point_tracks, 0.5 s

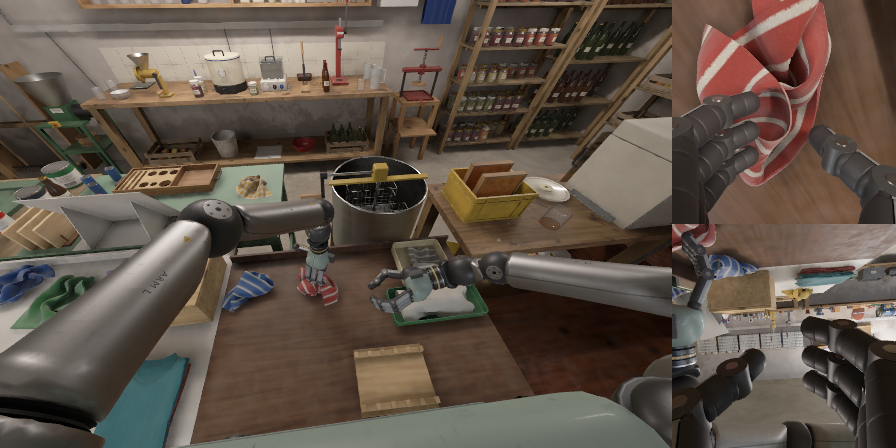R 109 191 617, -94 31 17, 11 72 -68, 26, tips 0 -23 144, 23 21 146, 0 21 146, -23 21 146. L -57 184 824, -2 73 68, 40 -62 67, 36, tips 0 28 145, 23 -26 147, 0 -26 147, -23 -26 147. Base. Camera 779, 0 -69 -73
0: (418.2, 280.9, 0.596)
1: (372.7, 284.8, 0.632)
2: (376.6, 300.3, 0.601)
3: (0.000, -0.023, 0.144)
4: (0.023, 0.021, 0.146)
5: (0.000, 0.021, 0.146)
6: (-0.023, 0.021, 0.146)
10: (318.4, 252.2, 0.742)
11: (322.9, 267.3, 0.843)
12: (316.0, 279.0, 0.805)
13: (0.000, 0.028, 0.145)
14: (0.023, -0.026, 0.147)
15: (0.000, -0.026, 0.147)
16: (-0.023, -0.026, 0.147)
base: (0.000, 0.000, 0.000)

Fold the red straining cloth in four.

0: (418.2, 280.9, 0.596)
1: (372.7, 284.8, 0.632)
2: (376.6, 300.4, 0.601)
10: (318.4, 252.8, 0.744)
11: (322.9, 267.8, 0.845)
12: (316.0, 279.5, 0.808)
13: (0.000, 0.027, 0.145)
16: (-0.023, -0.027, 0.146)
